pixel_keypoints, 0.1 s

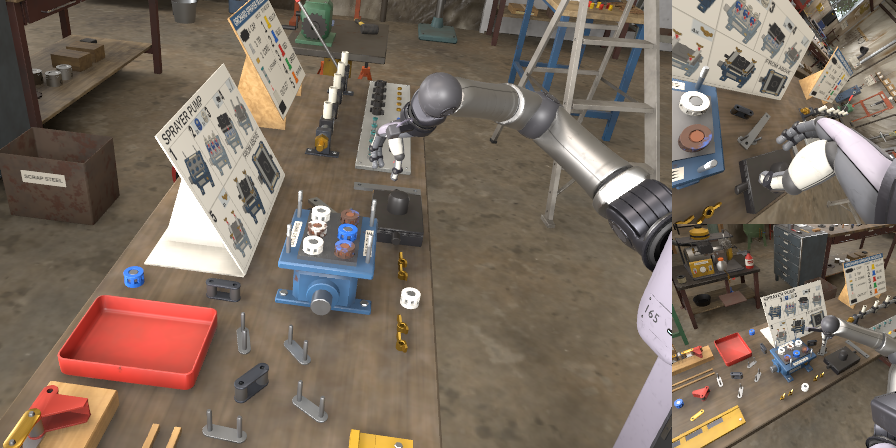R 94 -104 1114, -8 85 52, -50 -49 72, 41, tips 13 13 104, 20 66 105, 5 67 105, -8 34 55. Base. Camera 677, 8 -85 -52

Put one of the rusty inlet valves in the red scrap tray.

R543346441545453441525429447t500499501i500501500m500500500r500500500 B500500500
